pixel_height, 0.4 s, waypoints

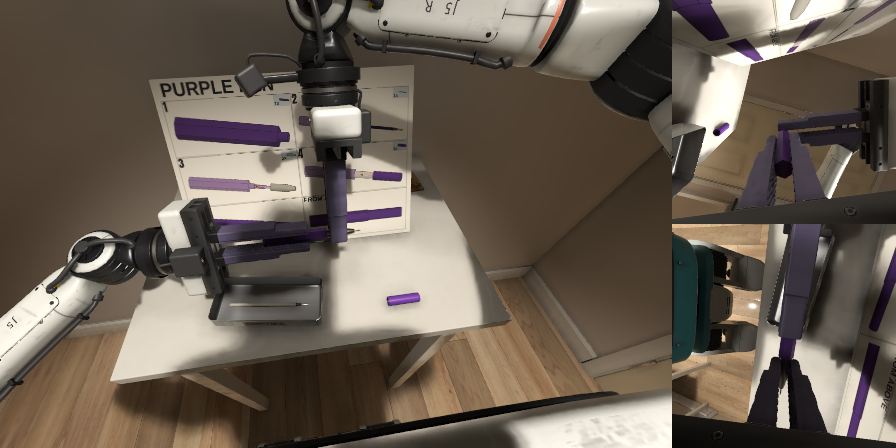R 2 298 238, 5 93 -37, -12 37 92, 11. L -51 301 228, 99 0 14, -6 -91 41, 15. Base. Head -8 50. Camera 432, 0 77 64, 100 0 0

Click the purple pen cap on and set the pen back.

R338229135500500500521 L300236131500500500494 B499500500
